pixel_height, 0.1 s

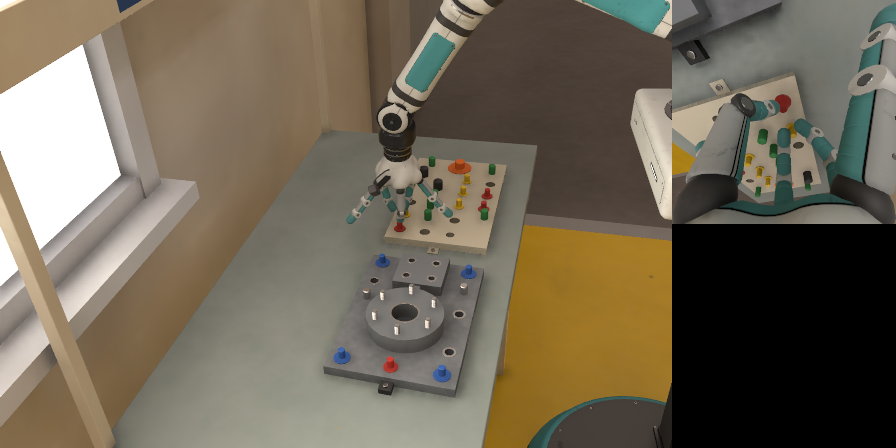R 73 875 1324, 0 100 7, -2 -7 100, 28, tips 0 -22 147, 112 -36 130, 12 18 146, -13 18 146, -106 -34 135. Base. Camera 942, -5 56 83, 100 8 0

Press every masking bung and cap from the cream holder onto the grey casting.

R399210067500500500501t500499499i502499498m500500500r500500500l496499496 B500500500
